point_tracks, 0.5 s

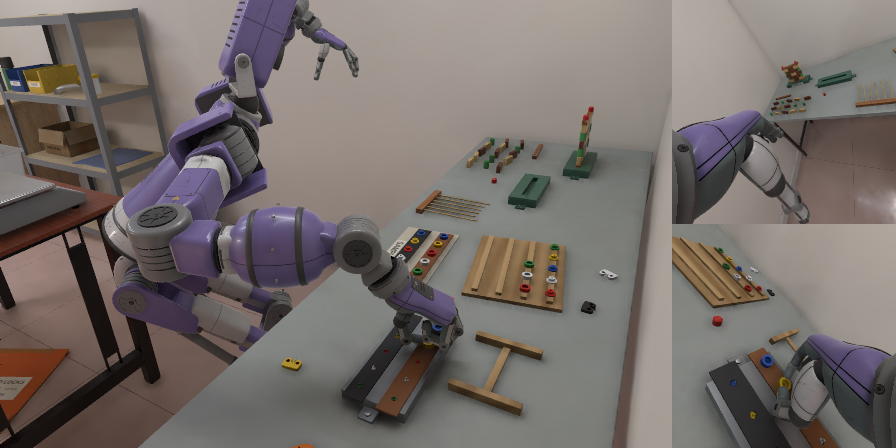R 148 196 779, 6 90 43, 99 0 -13, 5, tips 18 32 106, 18 61 108, 6 43 67, -10 41 60. L 0 -453 1489, 6 90 43, -99 11 -9, 96, tips 15 12 123, 21 -106 124, 4 -106 125, -13 -107 122. Camera 541, -6 -90 -43
0: (429.6, 282.3, 0.728)
1: (419.9, 346.2, 0.781)
2: (436.0, 346.7, 0.778)
3: (0.018, 0.032, 0.106)
4: (0.018, 0.061, 0.108)
5: (0.006, 0.043, 0.067)
6: (-0.010, 0.041, 0.060)
10: (332.4, 31.5, 1.437)
11: (315.9, 75.4, 1.483)
12: (353.8, 72.1, 1.494)
13: (0.015, 0.012, 0.123)
14: (0.021, -0.106, 0.124)
15: (0.004, -0.106, 0.125)
16: (-0.013, -0.107, 0.122)

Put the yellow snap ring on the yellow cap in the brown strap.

0: (429.6, 282.3, 0.728)
1: (419.4, 346.1, 0.781)
2: (436.5, 346.6, 0.778)
3: (0.018, 0.030, 0.107)
4: (0.018, 0.062, 0.108)
10: (332.4, 31.5, 1.437)
11: (316.0, 75.4, 1.483)
12: (353.8, 72.1, 1.494)
